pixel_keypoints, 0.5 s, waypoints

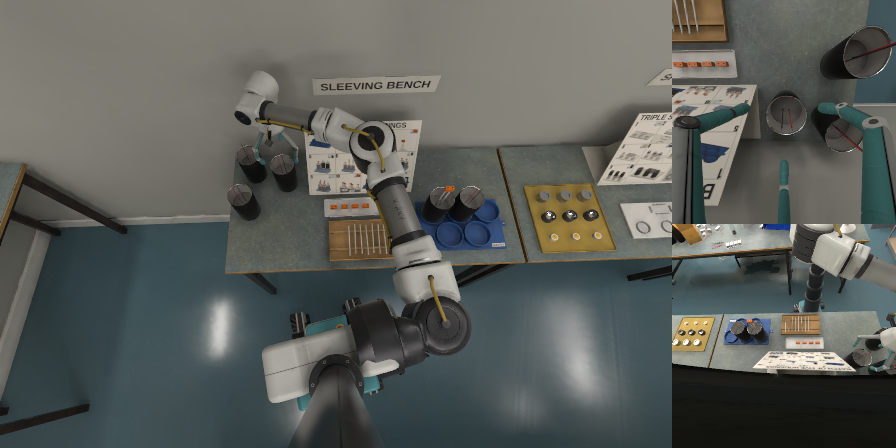R -199 -251 1102, 1 37 93, -88 -44 18, 117, tips 0 -65 199, 56 32 200, -56 33 200. Base. Camera 1158, 0 -36 -93

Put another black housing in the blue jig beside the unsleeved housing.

R438376549459415547430394543t500501500i499500499m501500499 B500500500
